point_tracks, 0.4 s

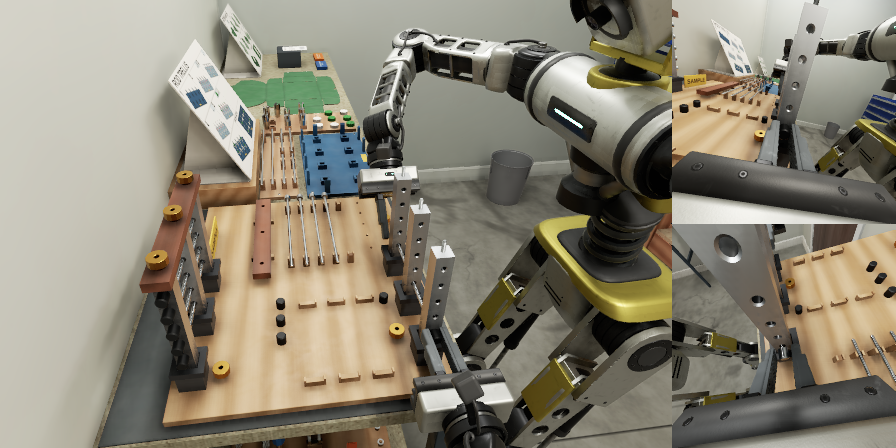R 109 15 823, 9 98 -17, -99 8 -10, 21. L 141 162 613, -13 -56 82, 99 -8 10, 14. Base. Camera 1419, -1 -82 -57
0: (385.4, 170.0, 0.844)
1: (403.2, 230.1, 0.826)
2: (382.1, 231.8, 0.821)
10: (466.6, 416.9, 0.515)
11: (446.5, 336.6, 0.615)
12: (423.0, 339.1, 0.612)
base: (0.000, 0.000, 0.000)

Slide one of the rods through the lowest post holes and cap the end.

0: (383.3, 165.7, 0.859)
1: (400.7, 224.5, 0.840)
2: (380.0, 226.2, 0.836)
10: (466.6, 416.8, 0.515)
11: (441.6, 337.0, 0.614)
12: (427.9, 338.5, 0.612)
